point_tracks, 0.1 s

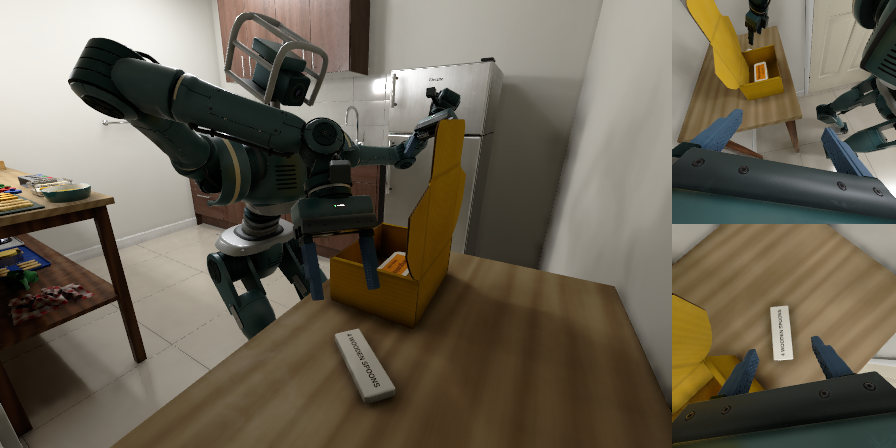R 13 84 409, 17 97 -18, -91 8 -41, 74. L 250 -215 842, -45 79 -41, -60 6 80, 110. Base. Camera 313, 0 -94 -33
0: (330.1, 200.4, 0.430)
1: (374.1, 279.1, 0.428)
2: (312.6, 290.5, 0.389)
10: (437.4, 118.6, 0.891)
11: (405.7, 152.2, 0.894)
12: (444.7, 139.8, 0.790)
base: (0.000, 0.000, 0.000)

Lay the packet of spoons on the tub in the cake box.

0: (335.4, 212.9, 0.433)
1: (382.3, 291.2, 0.420)
2: (318.1, 303.6, 0.390)
10: (437.4, 118.7, 0.891)
11: (405.7, 152.3, 0.894)
12: (444.7, 139.9, 0.791)
